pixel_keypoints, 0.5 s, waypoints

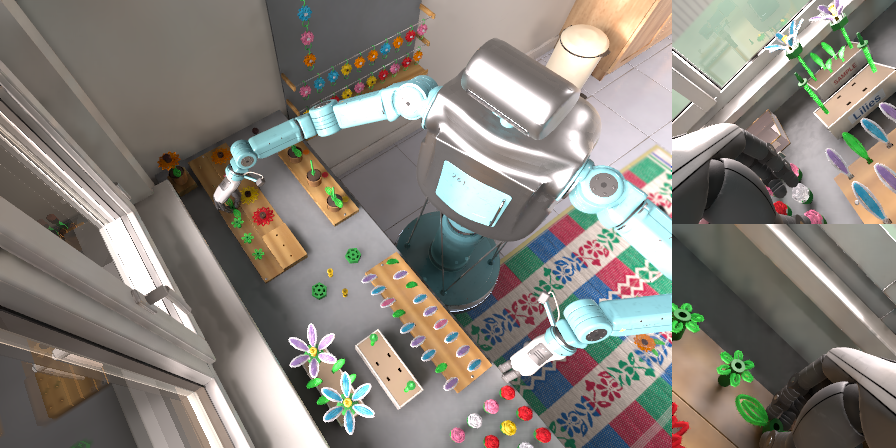R -352 -58 1416, 4 47 88, -82 51 -24, 9, tips 16 32 124, 24 57 126, 7 57 125. L 422 333 990, 3 47 88, 79 -55 26, 28, tips 15 -25 124, 24 -68 126, 6 -68 125. Base. Camera 1248, -3 -47 -88

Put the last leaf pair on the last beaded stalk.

R394418458406447461401451462t500505499i500498499m500497499 L694693500681699499669715501t500501500i500500500m500500500 B500500500
